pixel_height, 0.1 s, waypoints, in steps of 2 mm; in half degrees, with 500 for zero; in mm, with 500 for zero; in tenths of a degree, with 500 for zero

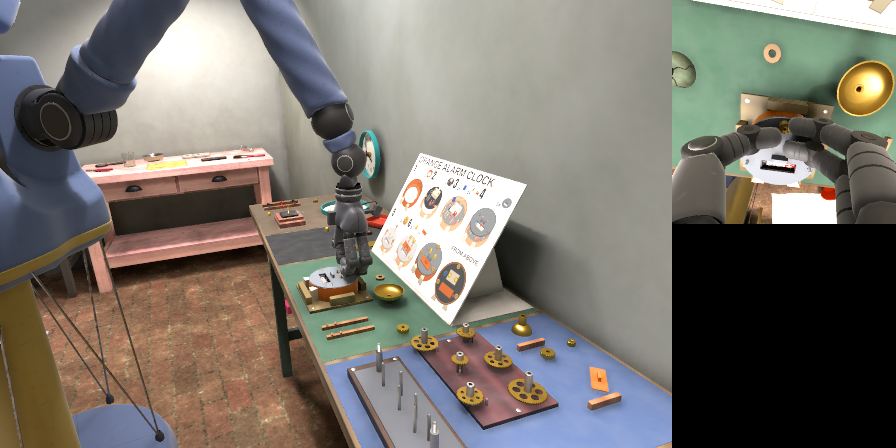R 5 430 931, -5 100 0, 36 2 -93, 3, tips 0 -14 158, 15 14 160, -15 9 159. Base. Camera 1281, -2 32 95, 100 6 0

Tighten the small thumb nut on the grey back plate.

R348269426495591499497t500506497i500494497m500497499 B500500500
